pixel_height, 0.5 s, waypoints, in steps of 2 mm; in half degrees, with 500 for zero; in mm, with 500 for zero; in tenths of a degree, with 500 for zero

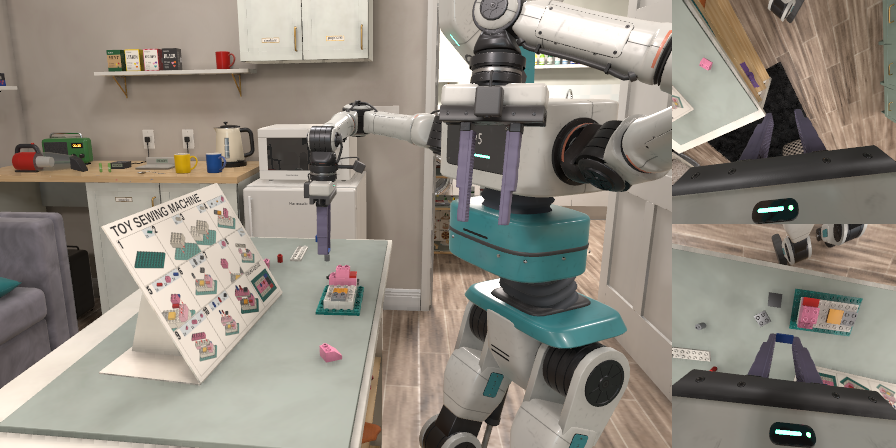R -34 369 1268, -1 100 0, -12 0 -99, 31. L 191 162 699, -9 98 -18, 90 0 -43, 41. Base. Camera 1303, 0 24 97, 100 2 0

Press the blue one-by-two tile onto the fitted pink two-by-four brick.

R327264452500499499490 L482213570501501499500 B500500500
